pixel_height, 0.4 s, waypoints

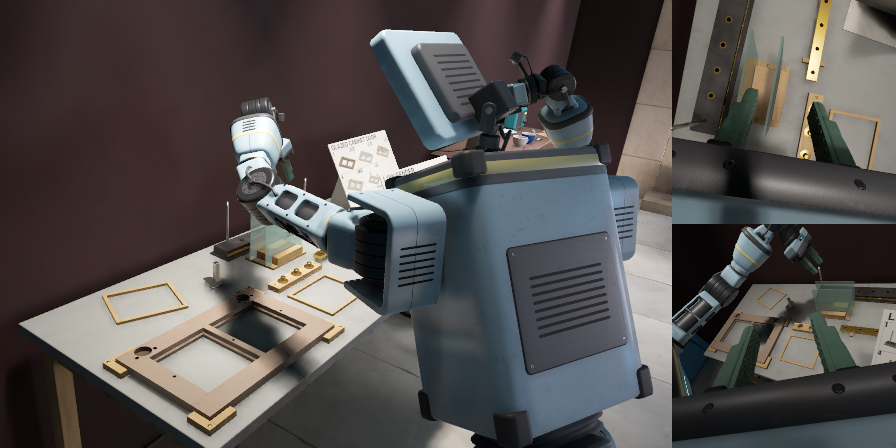R 347 188 1332, -94 35 2, 7 13 99, 50. L -121 429 1447, 27 86 43, 83 2 -56, 50. Base. Camera 707, 3 37 93, 100 -8 0

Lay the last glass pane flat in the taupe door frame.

R470105519500500500500 L286205174500500500500 B500500500
